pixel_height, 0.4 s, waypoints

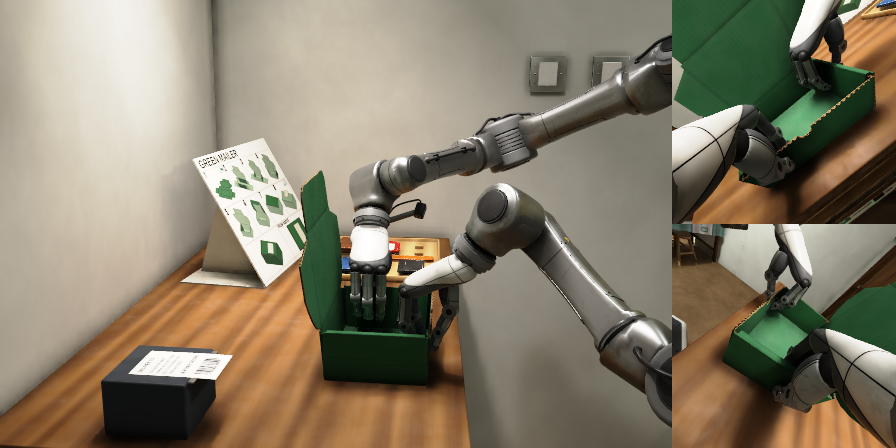R 67 430 1219, -1 100 0, -16 0 -99, 10, tips 17 38 133, 25 63 134, 6 65 134, -11 64 130. L 136 419 1049, -1 100 0, 97 1 -23, 0, tips 17 -42 133, 25 -55 135, 6 -54 134, -11 -52 130. Base. Camera 463, 0 22 98, 100 1 0

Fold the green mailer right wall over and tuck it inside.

R375313029500500500490t499527489i498486495m500493498r500497499 L426341043500500500500t500461479i494522488m500506497r500506497 B500500500
